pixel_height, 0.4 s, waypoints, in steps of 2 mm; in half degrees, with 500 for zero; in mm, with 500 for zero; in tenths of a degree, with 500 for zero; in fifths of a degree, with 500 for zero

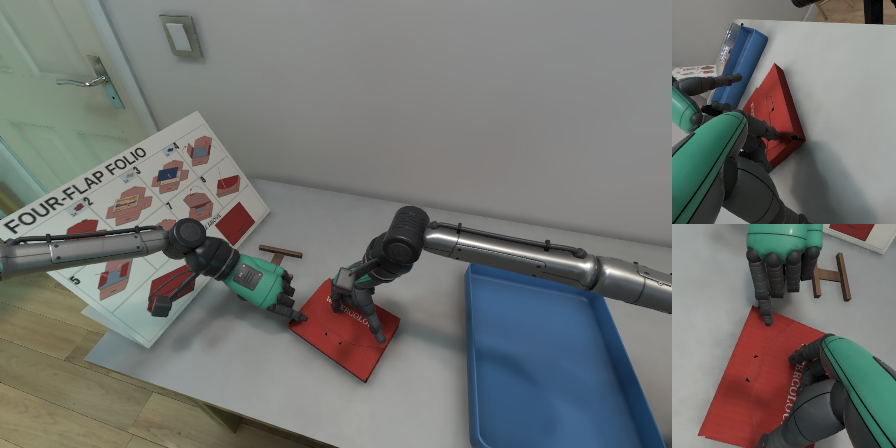R 32 499 263, 12 93 -35, -68 33 65, 69, tips 16 -10 124, 13 104 124, 6 44 74, -10 40 66, -19 35 61. L -117 525 309, 23 94 26, -87 8 49, 68, tips 15 9 124, 14 -103 124, 6 -43 74, -10 -40 66, -19 -34 61. Base. Head 4 38. Camera 1316, -1 70 72, 100 1 0

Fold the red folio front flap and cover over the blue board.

R355319410499500499500t500500500i501500499m500500500r500500500l501500500 L278305395500500500499t500500500i501501500m500500500r500500499l500500500 B500500500
